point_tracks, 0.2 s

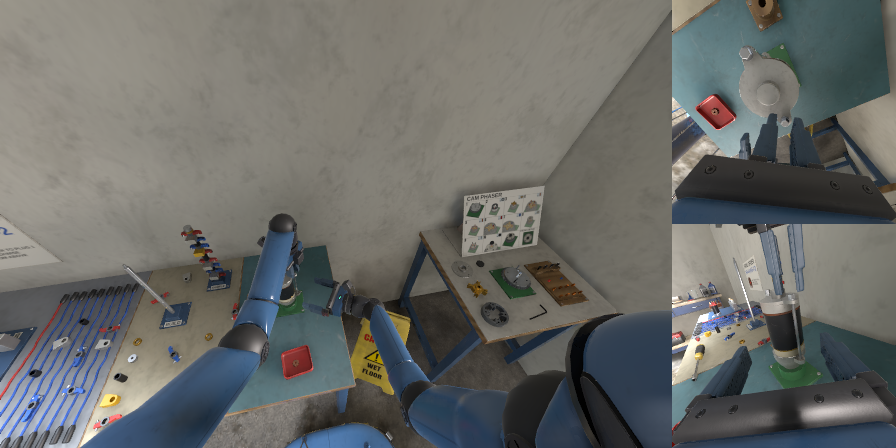R -85 248 861, -94 -17 29, 33 -66 67, 94. L -152 166 845, 0 71 70, 43 -63 64, 21. Base. Camera 939, 0 -71 -70
0: (343.0, 300.7, 0.826)
1: (304.7, 306.2, 0.823)
2: (317.2, 278.9, 0.899)
10: (287.1, 248.3, 0.761)
11: (295.1, 265.7, 0.858)
12: (288.7, 274.5, 0.832)
base: (0.000, 0.000, 0.000)

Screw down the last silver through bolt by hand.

0: (343.0, 300.8, 0.826)
1: (304.7, 306.3, 0.822)
2: (317.2, 279.0, 0.899)
10: (284.7, 247.1, 0.754)
11: (291.4, 264.4, 0.853)
12: (288.3, 274.1, 0.824)
